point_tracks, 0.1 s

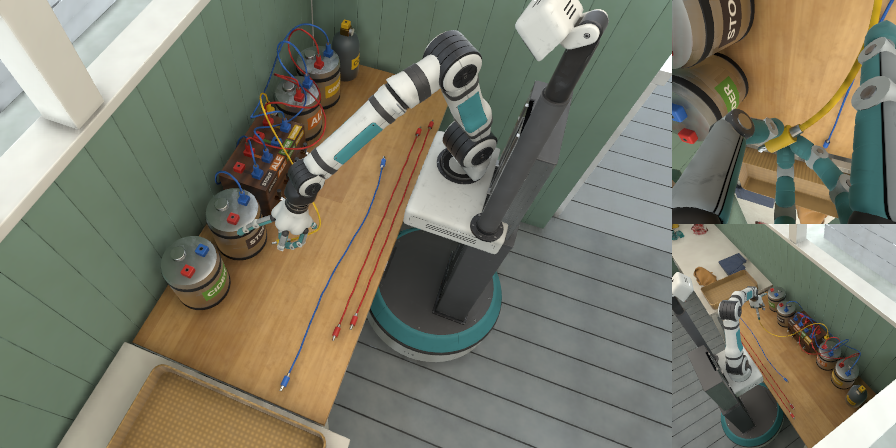R -142 45 1296, -29 61 74, 35 78 -51, 13, tips 0 -14 145, 101 -33 139, 7 13 144, -7 13 146, -111 -36 130. Base. Camera 1395, 0 -51 -86
0: (292.6, 211.9, 1.208)
1: (280.9, 234.9, 1.304)
2: (284.4, 244.6, 1.288)
3: (0.000, -0.014, 0.145)
4: (0.101, -0.033, 0.139)
5: (0.007, 0.013, 0.144)
6: (-0.007, 0.013, 0.146)
7: (-0.111, -0.036, 0.130)
base: (0.000, 0.000, 0.000)

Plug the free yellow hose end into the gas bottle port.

0: (291.4, 207.2, 1.196)
1: (278.9, 230.5, 1.292)
2: (278.5, 241.4, 1.268)
3: (0.000, 0.018, 0.118)
4: (0.101, -0.032, 0.139)
5: (-0.008, -0.012, 0.123)
6: (0.010, -0.015, 0.121)
7: (-0.111, -0.036, 0.129)
